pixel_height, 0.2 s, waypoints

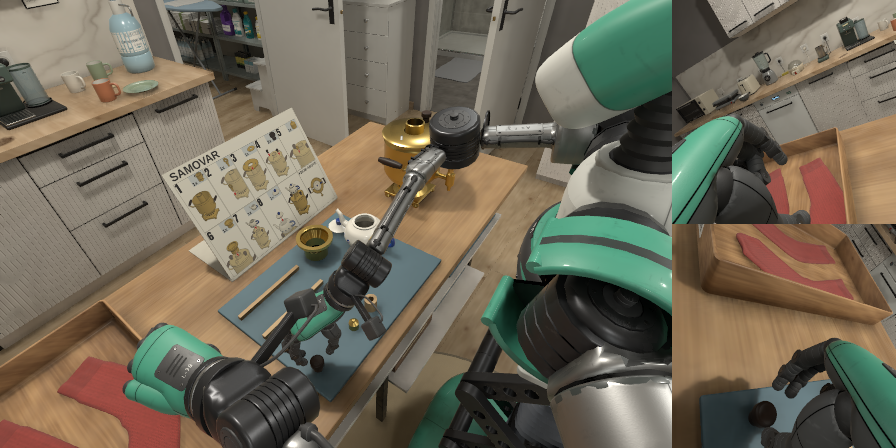R -79 631 369, 0 100 0, -97 0 -23, 36, tips 15 21 124, 24 72 125, 6 73 125, -10 41 66, -21 39 60. L -218 419 241, -34 86 37, 83 46 -31, 32, tips 16 -14 124, 15 -79 126, 6 -44 74, -10 -40 66, -21 -39 60. Base. Camera 699, -4 65 76, 100 6 0

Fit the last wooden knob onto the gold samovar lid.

R316355052500500500494t501505500i499497500m500498500r500500500l500500500 L183360279500500500501t500500500i500500500m500500500r500500499l501500499 B500500500
